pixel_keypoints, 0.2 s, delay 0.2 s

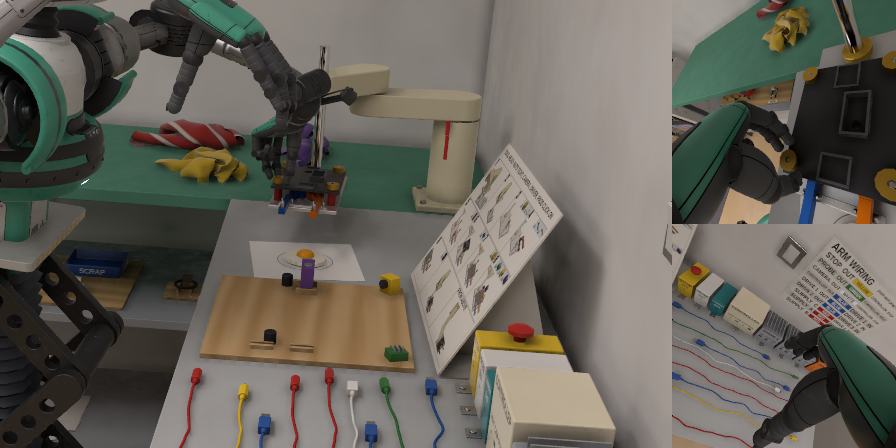R -114 -124 1195, -7 95 31, 100 9 -4, 96, tips 15 -12 123, 21 106 124, 4 106 125, -13 107 122, -28 104 102. L -108 -94 2151, -8 95 31, 55 30 -78, 32, tips 15 -23 125, 24 -70 125, 7 -70 126, -10 -40 66, -21 -39 60. Base. Camera 713, 8 -95 -31

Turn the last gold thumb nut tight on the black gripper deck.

Rt500500500i500500500m500500500r500500500 L447335500448431503439423498t500492500i500507500m500509500r500500500l499500500 B500500500
